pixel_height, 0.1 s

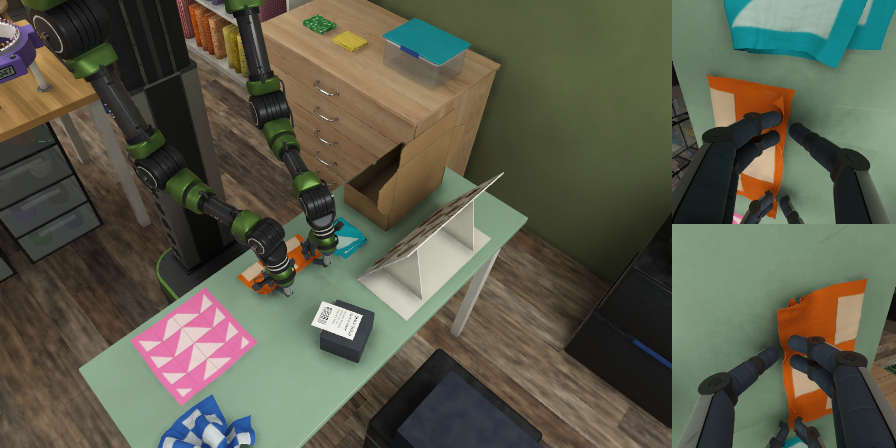R -141 1180 757, -16 95 26, -67 -30 68, 10, tips 0 -14 145, 12 13 146, -12 13 146. L -41 1179 854, -26 95 17, 66 30 -68, 8, tips 0 14 145, 12 -12 147, -12 -11 147. Base. Camera 1204, 2 77 64, 100 -2 0

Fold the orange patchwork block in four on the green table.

R281286037487500487504t500498500i500502500m500503500 L317258037486500487506t500503500i500497500m500496500 B500500500
